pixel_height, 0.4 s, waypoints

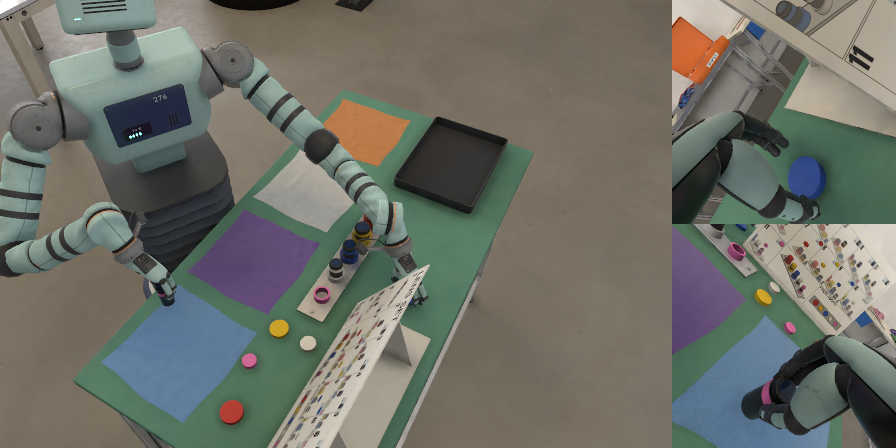R -393 1007 669, 0 100 0, 82 0 -57, 22, tips 12 21 104, 17 56 105, 3 56 105. L 165 1071 702, 0 100 0, -62 0 79, 59, tips 12 -4 105, 18 -75 105, 3 -75 105. Base. Camera 1103, 0 76 65, 100 0 0

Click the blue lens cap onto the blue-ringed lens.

R163288096500500500485t504527490i500480492m501492497 L404292030500500500499t500500500i500501500m500500500 B500500500
